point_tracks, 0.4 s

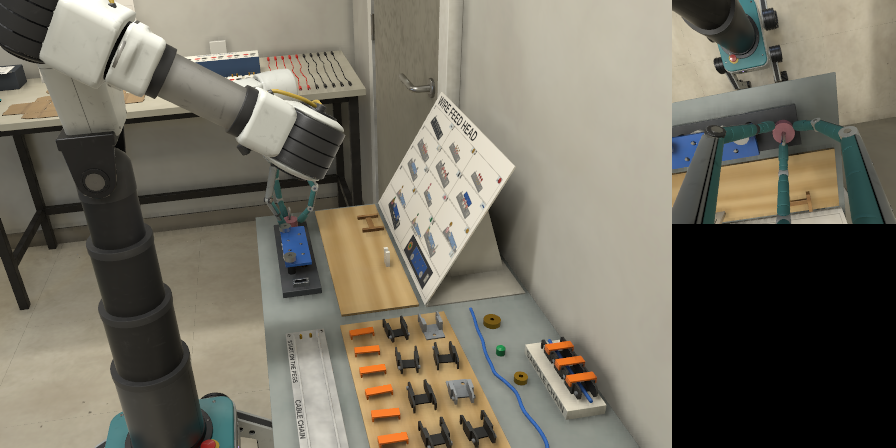R -103 -13 1419, 6 87 49, 53 -44 73, 32, tips 0 -22 199, 19 11 199, -20 11 199. Camera 715, -5 -87 -49
0: (283.4, 167.5, 1.361)
1: (281.7, 222.2, 1.400)
2: (295.3, 212.0, 1.438)
3: (0.000, -0.022, 0.199)
4: (0.019, 0.011, 0.199)
5: (-0.020, 0.011, 0.199)

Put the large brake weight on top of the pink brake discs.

0: (285.5, 150.4, 1.328)
1: (282.7, 207.8, 1.365)
2: (298.3, 196.1, 1.409)
3: (0.000, -0.027, 0.199)
4: (0.023, 0.013, 0.199)
5: (-0.023, 0.013, 0.199)
